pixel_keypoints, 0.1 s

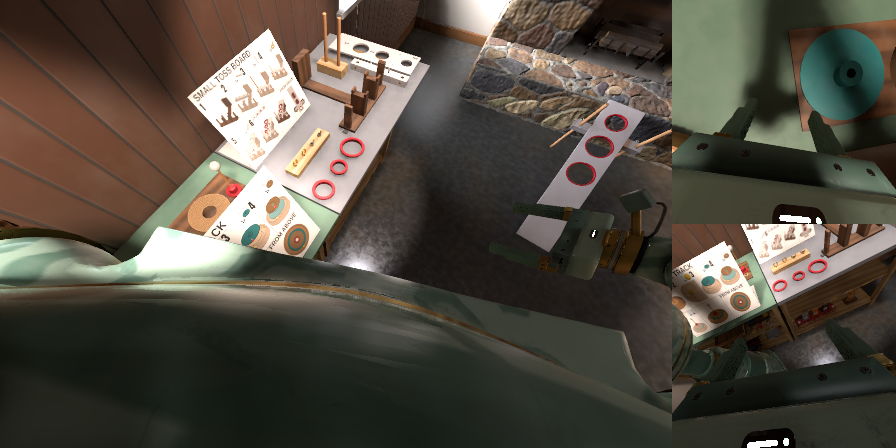R 339 7 437, -63 -25 74, 67 -65 36, 110. L -565 220 599, -27 6 96, 76 -60 25, 72. Base. Camera 737, 0 -40 -92

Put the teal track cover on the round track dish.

R763533500 L272612546320576535286605541 B500500500
